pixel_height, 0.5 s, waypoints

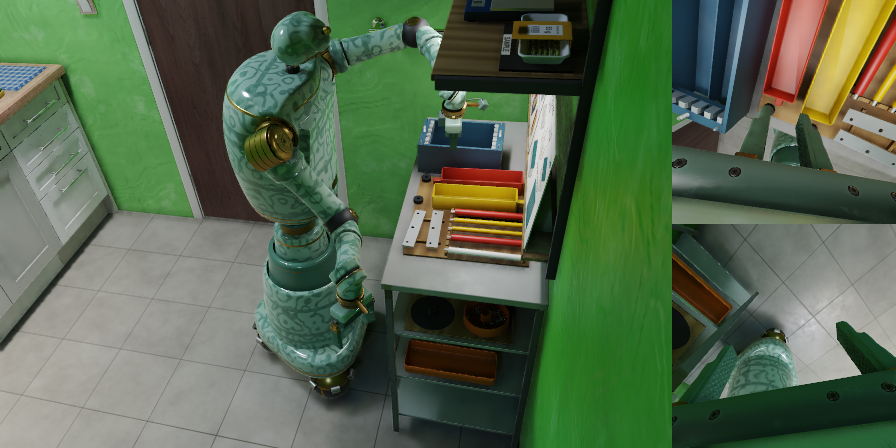R -73 1258 1020, 0 100 0, -71 0 -71, 110. L 262 1045 1559, 5 98 21, -17 21 -96, 29. Base. Camera 1255, -6 65 76, 100 10 0

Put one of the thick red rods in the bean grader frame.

R354329000500499500500 L452140211 B540415462
